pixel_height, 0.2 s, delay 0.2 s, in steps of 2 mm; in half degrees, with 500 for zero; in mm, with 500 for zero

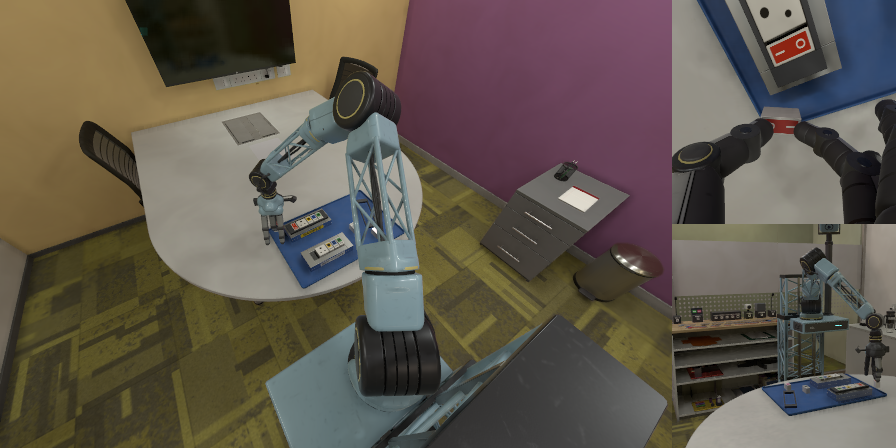R -265 811 738, -5 99 9, 11 10 -99, 21, tips 0 -23 176, 30 99 175, 0 20 178, -30 99 174. Camera 1656, 0 75 67, 100 0 0

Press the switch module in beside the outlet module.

R280222432530434501485t500530485i500499500m500456474r500495502
